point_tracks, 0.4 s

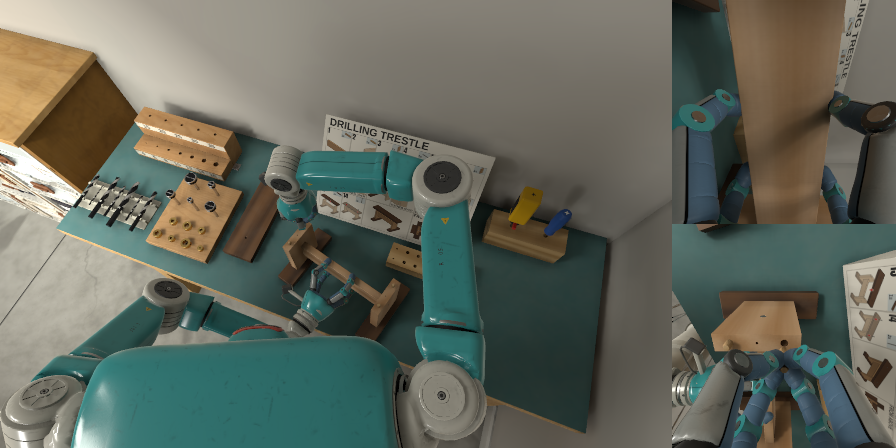R -80 -10 929, 7 44 90, 99 -16 0, 1, tips 0 -8 122, 8 0 123, 0 7 123, -7 0 123. L 10 127 980, 58 -74 34, -61 -67 -42, 78, tips 0 48 123, 44 0 123, 0 -43 122, -49 0 122. Base. Camera 1025, -7 -44 -90
0: (293.0, 193.5, 0.821)
1: (296.9, 219.6, 0.929)
2: (305.7, 218.2, 0.929)
3: (0.000, -0.008, 0.122)
4: (0.008, 0.000, 0.123)
5: (0.000, 0.007, 0.123)
6: (-0.007, 0.000, 0.123)
10: (310.1, 312.4, 0.940)
11: (327.0, 261.1, 0.960)
12: (350.4, 285.3, 1.001)
13: (0.000, 0.048, 0.123)
14: (0.044, 0.000, 0.123)
15: (0.000, -0.043, 0.122)
16: (-0.049, 0.000, 0.122)
base: (0.000, 0.000, 0.000)

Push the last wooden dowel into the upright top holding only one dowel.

0: (293.6, 195.6, 0.830)
1: (297.7, 221.1, 0.938)
2: (305.9, 219.8, 0.938)
3: (0.001, 0.012, 0.107)
4: (-0.021, -0.001, 0.100)
5: (0.002, -0.022, 0.098)
6: (0.021, -0.001, 0.100)
10: (310.1, 312.4, 0.938)
11: (328.8, 263.1, 0.962)
12: (348.7, 283.4, 0.997)
13: (0.000, 0.004, 0.107)
14: (-0.016, -0.005, 0.086)
15: (0.008, 0.015, 0.083)
16: (0.005, -0.004, 0.096)
base: (0.000, 0.000, -0.001)
